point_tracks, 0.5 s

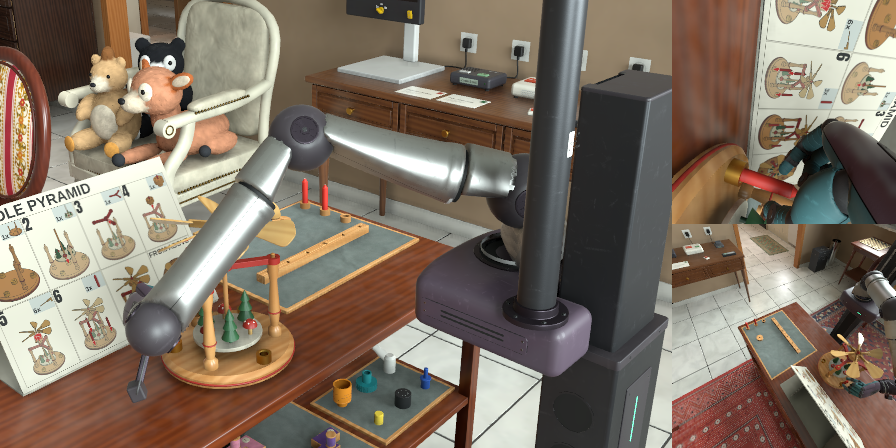R -278 163 1386, 40 12 91, -89 -21 42, 17, tips 15 25 124, 15 70 125, 7 43 70, -10 41 62, -22 40 56. Base. Camera 790, 1 -92 -40
0: (125.5, 318.6, 1.277)
1: (179.0, 322.6, 1.379)
2: (161.7, 317.1, 1.394)
3: (0.015, 0.025, 0.124)
4: (0.015, 0.070, 0.125)
5: (0.007, 0.043, 0.070)
6: (-0.010, 0.041, 0.062)
7: (-0.022, 0.040, 0.056)
base: (0.000, 0.000, 0.000)

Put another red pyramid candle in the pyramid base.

0: (116.4, 318.0, 1.258)
1: (171.3, 322.1, 1.359)
2: (153.8, 316.5, 1.374)
4: (0.015, 0.069, 0.125)
5: (0.006, 0.043, 0.074)
6: (-0.010, 0.041, 0.064)
7: (-0.022, 0.040, 0.058)
